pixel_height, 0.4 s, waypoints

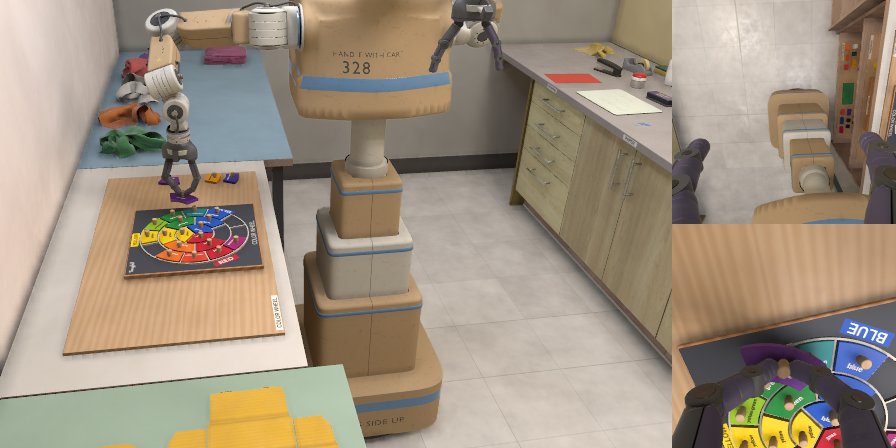R -393 810 1605, -1 100 0, 100 1 -8, 6, tips 0 -12 145, 0 11 146. L 292 389 1401, 0 100 0, -98 0 -18, 126, tips 0 75 146, 0 -74 147. Base. Camera 897, 1 49 87, 100 -3 0

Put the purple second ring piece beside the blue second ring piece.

R208203088500583499494t500514494i500479490 L466064508500500500500 B500500500
